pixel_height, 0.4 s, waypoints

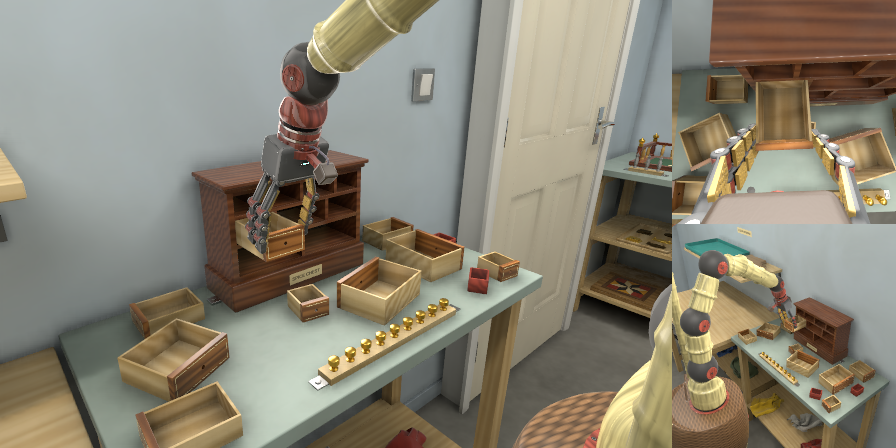R -95 281 714, -21 94 26, 77 0 64, 80. Base. Camera 462, 0 35 94, 100 0 0

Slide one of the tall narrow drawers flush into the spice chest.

R268224180500499500489
